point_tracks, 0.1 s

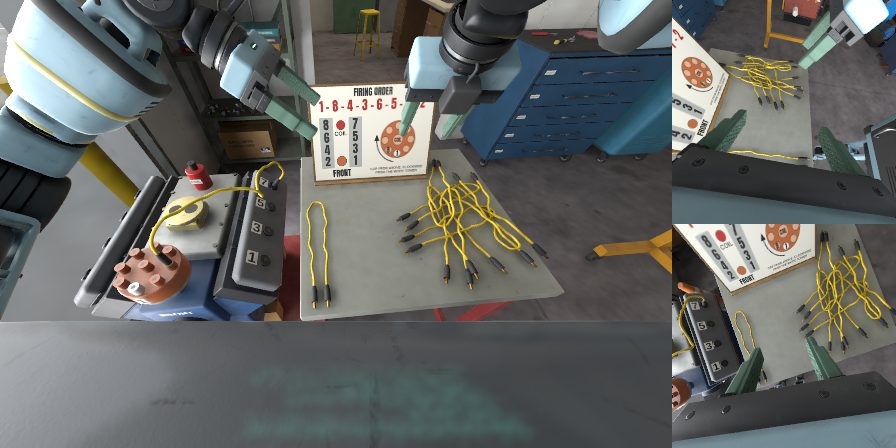R 145 -156 360, 2 26 97, 100 4 -3, 60. L -42 -183 366, 77 39 51, 1 79 -61, 100. Base. Head 0 52. Camera 1416, 0 -62 -79
0: (466.7, 51.2, 0.244)
1: (400.6, 125.3, 0.361)
2: (450.8, 126.6, 0.358)
10: (236.1, 54.3, 0.305)
11: (306.4, 130.7, 0.329)
12: (311.2, 94.8, 0.402)
base: (0.000, 0.000, 0.000)
head: (-0.001, 0.906)

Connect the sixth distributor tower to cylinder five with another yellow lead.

0: (447.4, 72.0, 0.260)
1: (390.4, 141.4, 0.374)
2: (438.6, 142.3, 0.372)
10: (235.9, 54.3, 0.305)
11: (306.2, 130.7, 0.329)
12: (311.1, 94.8, 0.402)
